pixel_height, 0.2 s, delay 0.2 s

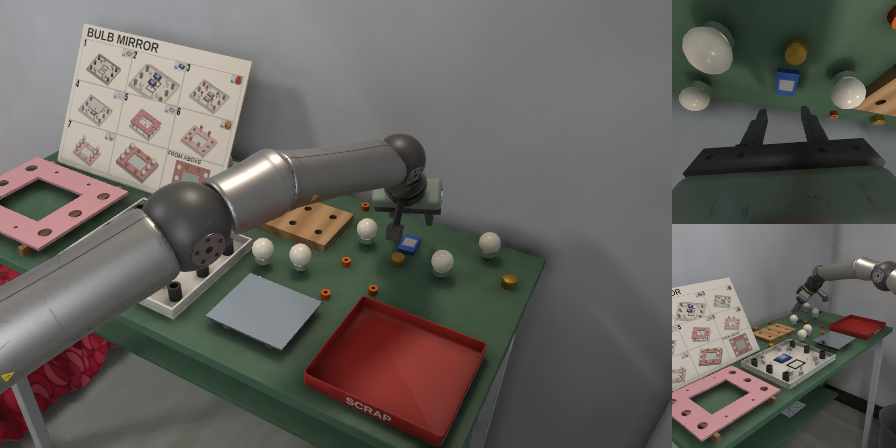R 160 637 919, 23 82 52, -97 12 23, 48. Base. Camera 702, 2 58 81, 100 -3 0

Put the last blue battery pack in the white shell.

R411218060506519513500 B500500500
